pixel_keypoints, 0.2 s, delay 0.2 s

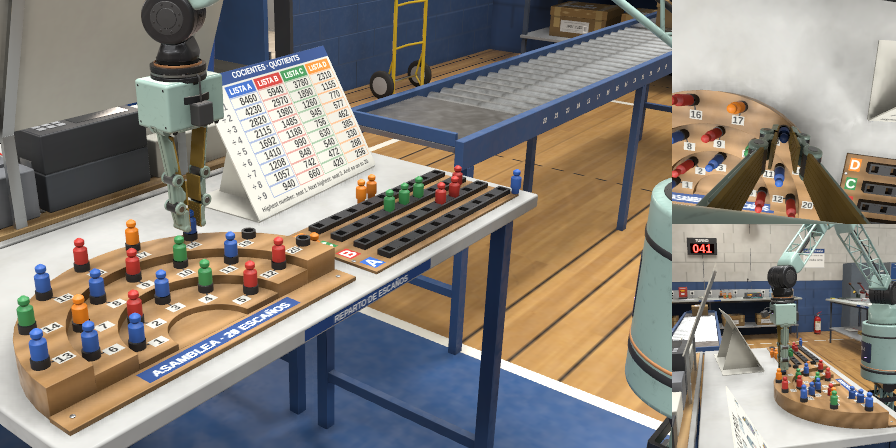R -252 -17 1463, 0 92 39, 64 -30 71, 21. Base. Camera 1487, 0 -92 -39

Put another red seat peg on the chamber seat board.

R348385500341490497365477503 B500500500
